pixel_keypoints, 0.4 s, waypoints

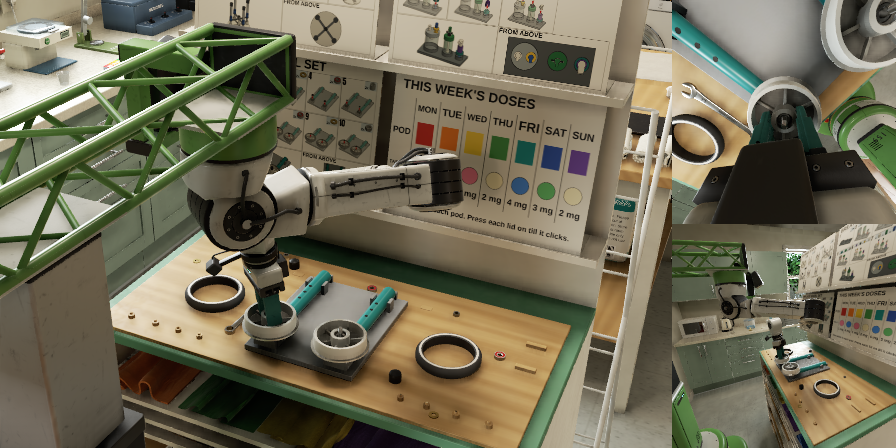R -127 171 1741, 10 85 51, 41 44 -80, 34. Base. Camera 1059, 1 -88 -47

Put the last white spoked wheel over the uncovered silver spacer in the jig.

R425554500428618503440645497 B500500500
